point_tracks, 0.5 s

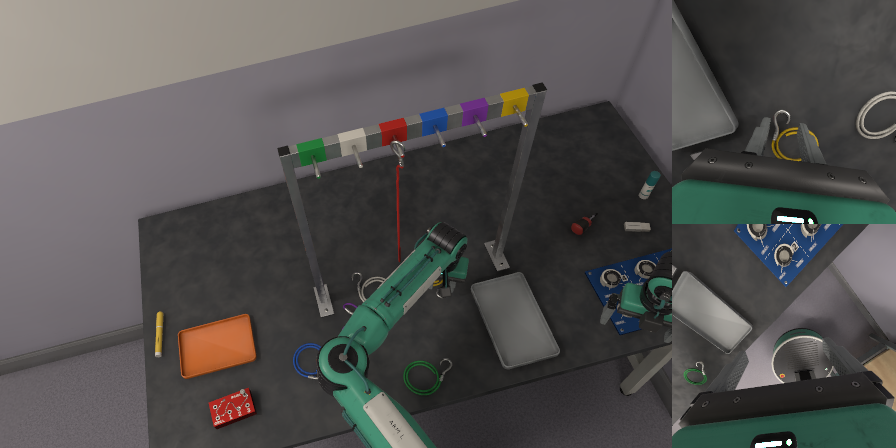R 607 208 1166, 10 55 83, 92 26 -29, 110. L 267 156 1461, 10 55 83, -96 -16 22, 40. Camera 1365, -10 -55 -83
0: (656.8, 299.3, 1.066)
1: (601.5, 316.0, 1.184)
2: (670.5, 335.7, 1.147)
10: (443.0, 260.7, 1.362)
11: (428.4, 282.2, 1.467)
12: (452.3, 286.6, 1.454)

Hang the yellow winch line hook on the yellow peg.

0: (656.8, 299.4, 1.066)
1: (601.5, 316.0, 1.184)
2: (670.5, 335.8, 1.147)
10: (442.6, 262.3, 1.368)
11: (428.1, 283.6, 1.474)
12: (451.9, 287.9, 1.461)
